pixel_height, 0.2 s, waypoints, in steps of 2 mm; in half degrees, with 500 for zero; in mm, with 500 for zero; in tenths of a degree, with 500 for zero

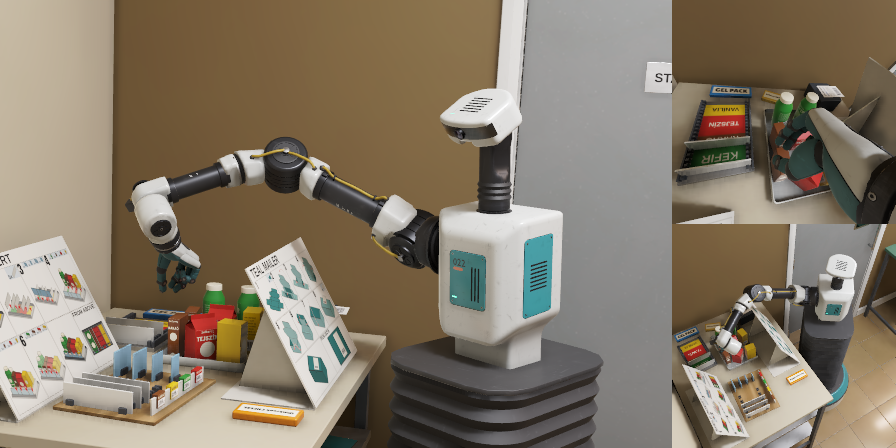R -352 449 2014, -27 93 26, 66 -2 75, 14, tips 15 32 124, 24 61 126, 6 61 125, -10 40 66, -21 39 59. Base. Camera 1470, 1 14 99, 100 -5 0

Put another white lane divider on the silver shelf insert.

R169285511500500500499t500500500i500500500m499500500r500500500l500500499 B500500510
